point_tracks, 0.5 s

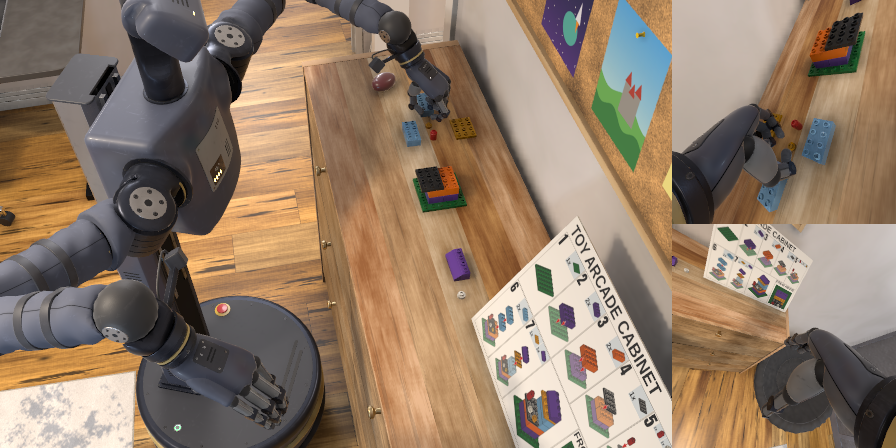R -132 230 1004, 4 64 77, 98 14 -17, 96, tips 15 -12 123, 21 106 124, 4 106 125, -13 107 122, -28 104 102. L 211 -247 1709, 4 64 76, -82 -42 39, 9, tips 18 -29 106, 18 -64 108, 6 -44 74, -10 -40 66, -21 -39 60. Base. Camera 1187, -4 -64 -77
0: (224.0, 346.9, 0.912)
1: (197.6, 384.7, 1.014)
2: (279.0, 400.1, 0.994)
3: (0.015, -0.012, 0.123)
4: (0.021, 0.106, 0.124)
5: (0.004, 0.106, 0.125)
6: (-0.013, 0.107, 0.122)
7: (-0.028, 0.104, 0.102)
10: (429.6, 74.6, 1.617)
11: (420.9, 113.7, 1.714)
12: (432.0, 118.3, 1.703)
13: (0.018, -0.029, 0.106)
14: (0.018, -0.064, 0.108)
15: (0.006, -0.044, 0.074)
16: (-0.010, -0.040, 0.066)
17: (-0.021, -0.039, 0.060)
base: (0.000, 0.000, 0.000)

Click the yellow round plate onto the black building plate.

0: (223.9, 347.1, 0.912)
1: (197.5, 384.8, 1.014)
2: (278.9, 400.3, 0.994)
10: (429.4, 77.1, 1.622)
11: (420.8, 115.9, 1.720)
12: (431.8, 120.6, 1.708)
13: (0.018, -0.030, 0.106)
14: (0.018, -0.065, 0.108)
